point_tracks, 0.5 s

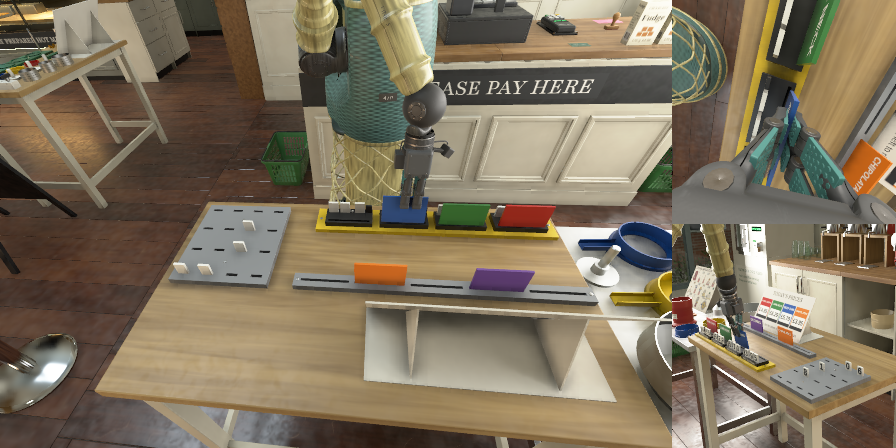R 185 -57 788, 2 80 60, -9 60 -80, 4. Base. Camera 1408, -6 -72 -69
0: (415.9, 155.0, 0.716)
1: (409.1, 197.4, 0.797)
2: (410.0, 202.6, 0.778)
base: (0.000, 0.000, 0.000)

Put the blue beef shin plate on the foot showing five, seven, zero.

0: (416.1, 156.1, 0.718)
1: (409.3, 198.7, 0.798)
2: (410.1, 203.0, 0.782)
